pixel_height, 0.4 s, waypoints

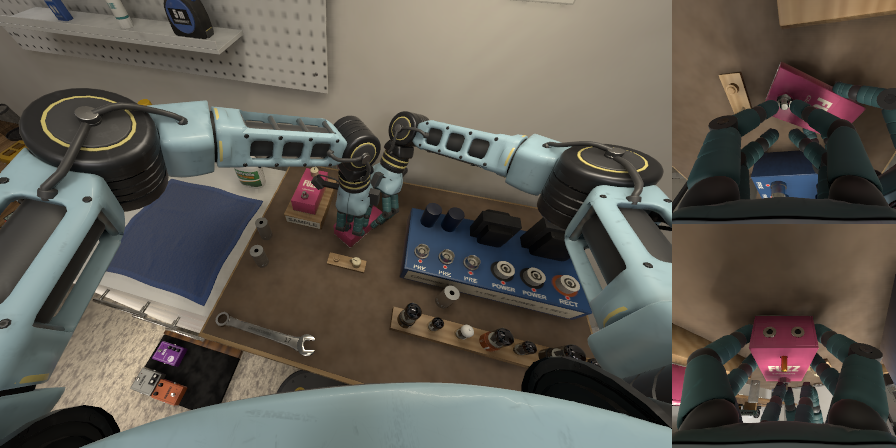R 82 520 387, -33 89 -32, 70 0 -71, 54, tips 19 -35 131, 19 35 131, -19 35 131, -19 -36 131. L 45 484 327, 7 100 -4, 37 1 93, 11, tips 19 13 131, 19 -13 131, -19 -14 131, -19 13 131. Base. Camera 551, 0 83 56, 100 0 0

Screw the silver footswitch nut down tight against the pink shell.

R367213030500500500485t500514498i500477495m500477495r500522496 L353217067501376500499t500500500i500500500m500500500r500500500 B500500500
